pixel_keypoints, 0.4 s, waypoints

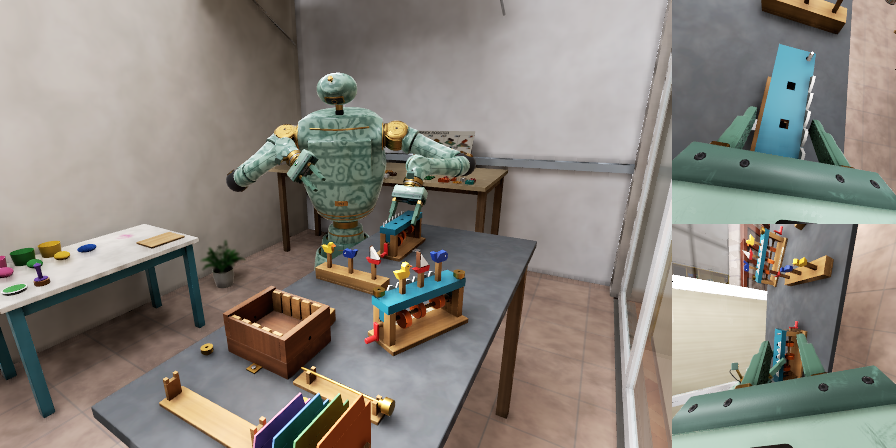R -62 -140 1305, 59 65 -49, -58 75 30, 36. L 227 -14 1313, -31 92 -24, -83 -14 54, 74. Base. Camera 503, -4 -95 -31

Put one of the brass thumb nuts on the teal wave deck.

R462408500 L574421501554465495577469504 B500500500
